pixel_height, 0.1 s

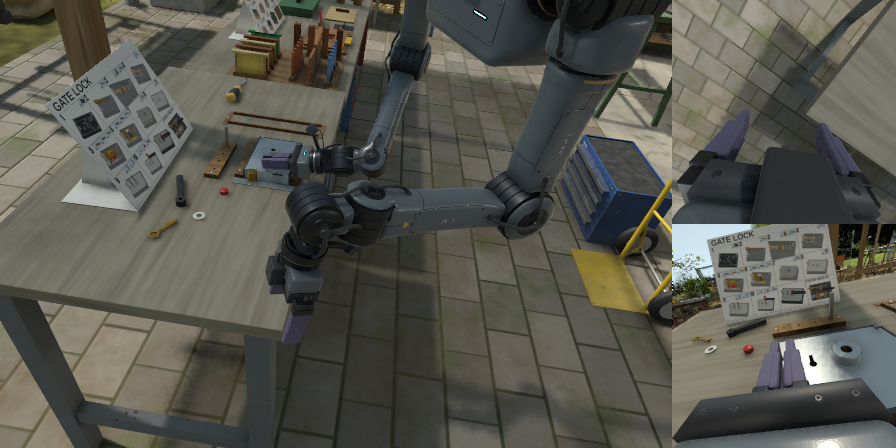R -120 700 1076, -98 18 13, 13 0 99, 8. L -26 618 501, -17 98 -5, -30 0 95, 94. Base. Camera 761, 6 64 76, 100 -10 0

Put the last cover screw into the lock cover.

R267160063500500499492 L284310143 B500500500
